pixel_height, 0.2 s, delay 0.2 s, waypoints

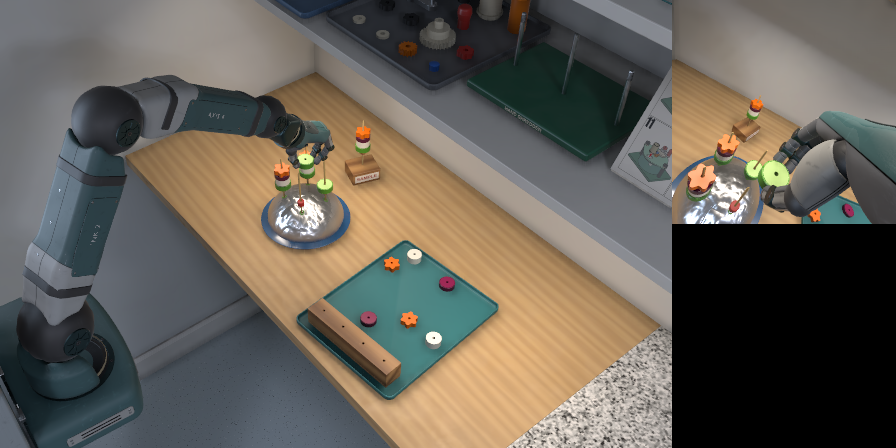R -67 1083 1306, -12 97 22, 84 -2 54, 27, tips 15 24 124, 21 67 126, 4 66 125. Camera 1316, 0 70 72, 100 1 0

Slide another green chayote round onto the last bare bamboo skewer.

R301153237500499501485t501505499i500496499m500498499
